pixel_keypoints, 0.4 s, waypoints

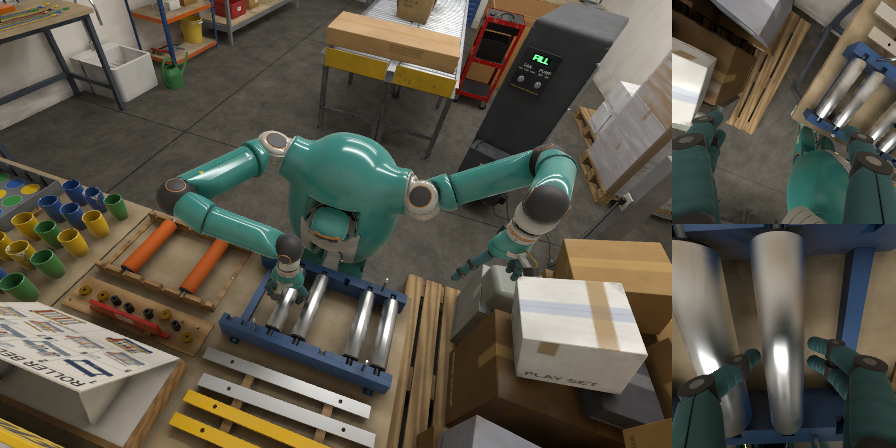R -146 217 948, -13 67 73, -94 -31 11, 51, tips 0 -35 145, 12 34 146, -12 34 146. L 357 120 758, -13 67 73, -98 3 -19, 126, tips 0 75 145, 12 -74 147, -12 -74 147. Base. Camera 930, 12 -67 -73

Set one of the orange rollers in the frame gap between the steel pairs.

R451568484463609485438595486t500499501i500502500m500502500 L674527500 B500500500
